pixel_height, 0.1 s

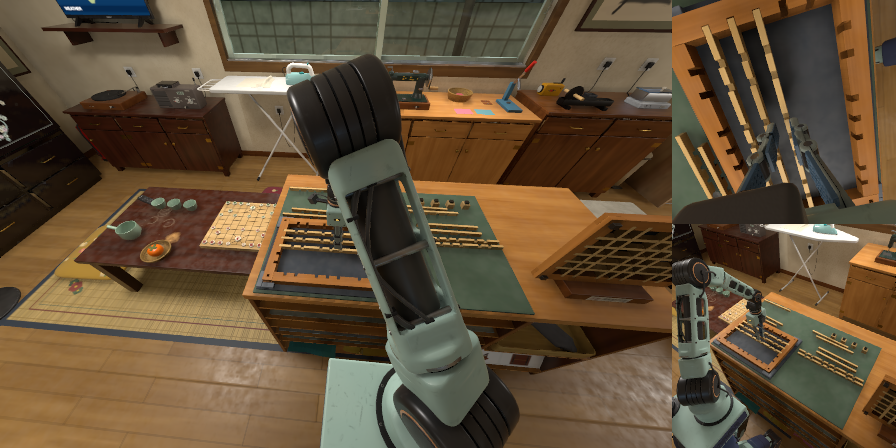R 8 615 481, 0 100 -2, -9 -2 -100, 20. Base. Head 5 48. Camera 695, 0 74 67, 100 0 0

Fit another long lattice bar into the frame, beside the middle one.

R351238079500500500500 B500500500 E500500
